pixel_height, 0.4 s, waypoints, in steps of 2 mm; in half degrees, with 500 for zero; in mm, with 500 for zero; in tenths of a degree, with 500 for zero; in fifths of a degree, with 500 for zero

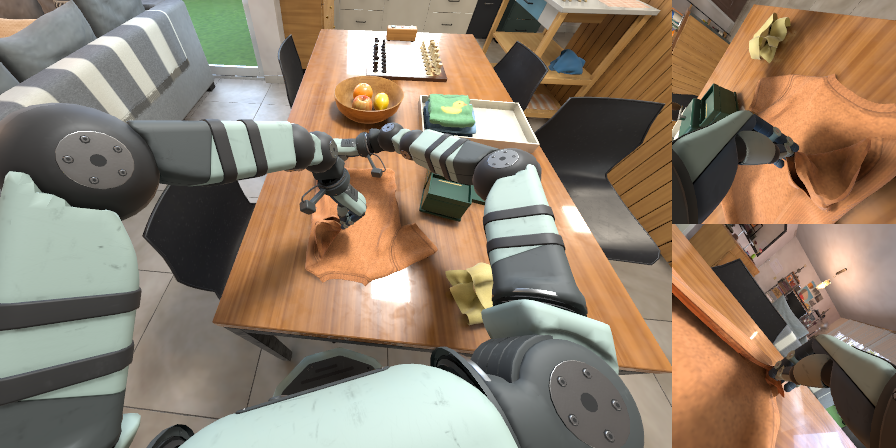R -25 489 544, -45 89 11, -88 -46 10, 0, tips 11 42 104, 18 38 104, 2 43 107, -11 38 102. L 18 469 325, -24 97 1, -97 -24 8, 0, tips 11 -42 103, 19 -41 105, 2 -41 106, -11 -38 102. Base. Head -14 55. Camera 1277, 0 82 57, 100 0 0

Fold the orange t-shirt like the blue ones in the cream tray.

R330168390502499509501t507535477i496482489m502485491r500500500 L352229392500499503501t507467478i496522487m503513492r500500500 B500500500
